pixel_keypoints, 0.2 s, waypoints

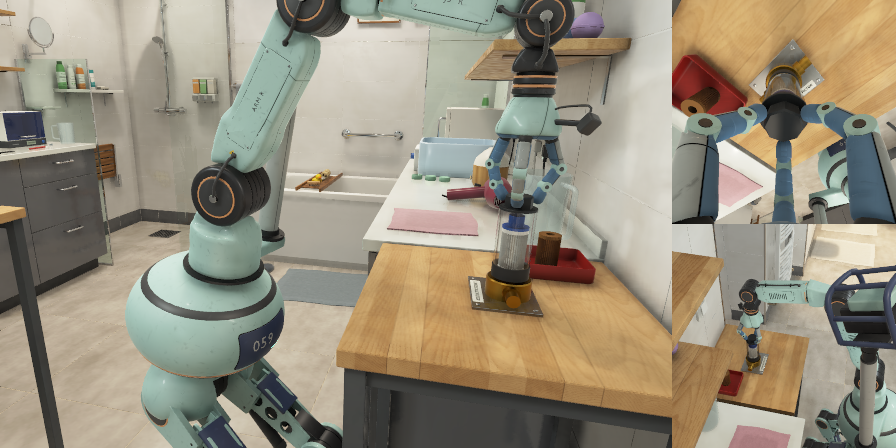R 289 -45 701, -2 96 27, -100 0 -7, 41, tips 0 -28 146, 24 14 146, -25 14 146. Base. Camera 319, 2 -96 -28

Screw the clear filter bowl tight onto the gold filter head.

R691339500696453519665459480t500496500i504502500m497502500
